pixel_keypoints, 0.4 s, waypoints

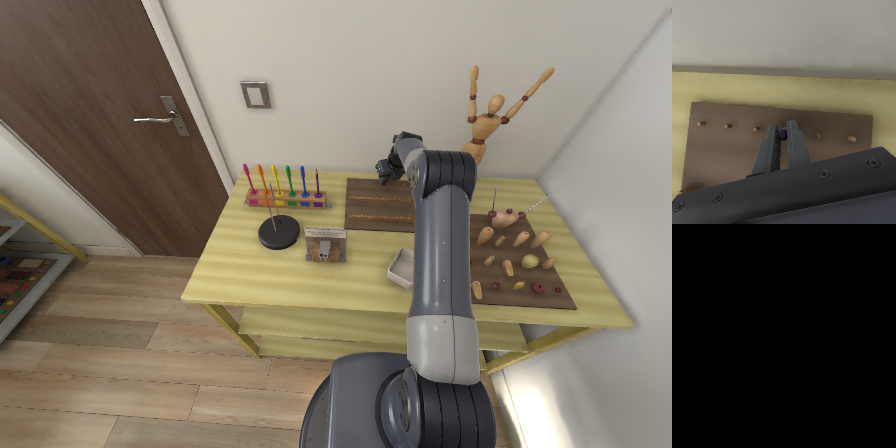R 187 -172 963, -12 28 95, 96 -22 19, 12. Base. Head 4 50. Camera 662, 0 -64 -77

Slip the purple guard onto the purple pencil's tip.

R558385441544415448549412447 B500500500 E500499
